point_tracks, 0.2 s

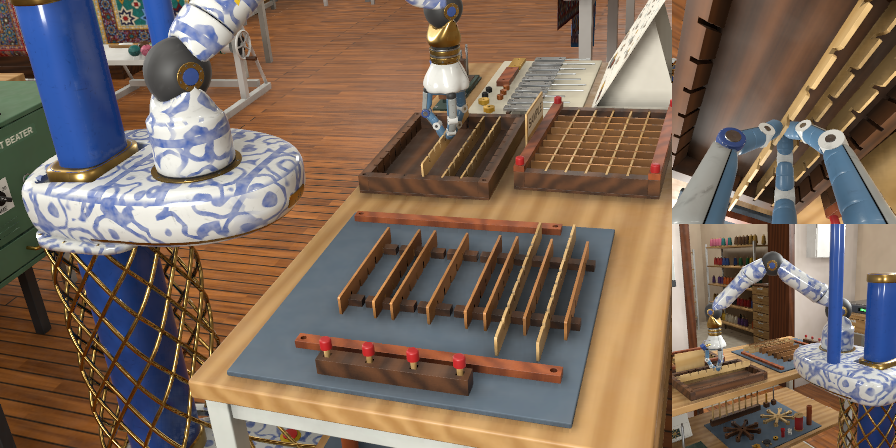R 229 -189 1712, 10 89 45, 92 10 -38, 0, tips 0 -10 147, 6 4 146, -5 4 146. Base. Camera 671, -12 -89 -44
0: (444.8, 73.8, 1.657)
1: (442.3, 130.3, 1.716)
2: (451.8, 130.8, 1.708)
3: (0.000, -0.010, 0.147)
4: (0.006, 0.004, 0.146)
5: (-0.005, 0.004, 0.146)
base: (0.000, 0.000, 0.000)

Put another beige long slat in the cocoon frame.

0: (445.4, 75.6, 1.659)
1: (440.9, 131.9, 1.719)
2: (454.4, 132.6, 1.708)
3: (0.000, 0.006, 0.137)
4: (-0.013, -0.007, 0.132)
5: (0.013, -0.008, 0.132)
